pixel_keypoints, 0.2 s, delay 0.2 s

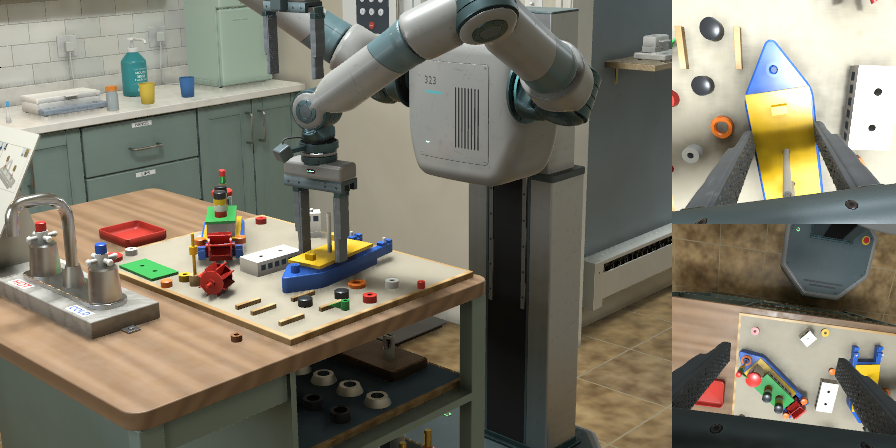R -84 -312 2109, 3 96 27, 68 18 -71, 128. L -24 48 1859, 3 96 27, -79 -14 59, 71. Base. Camera 611, -3 -96 -27

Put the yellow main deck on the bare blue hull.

R456181500 L484446501469537499504548502 B500500500
